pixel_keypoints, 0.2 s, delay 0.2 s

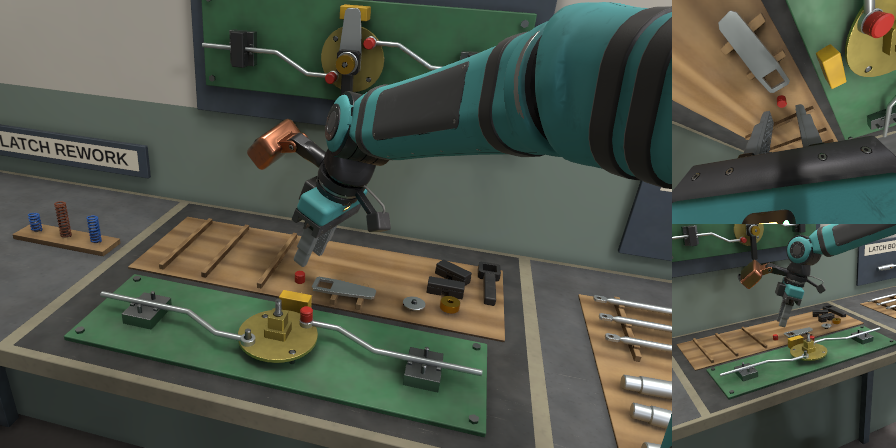R -39 43 836, -34 74 58, -55 34 -76, 33. Camera 480, 5 -89 -45

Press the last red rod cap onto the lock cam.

R498453508483532509462552510
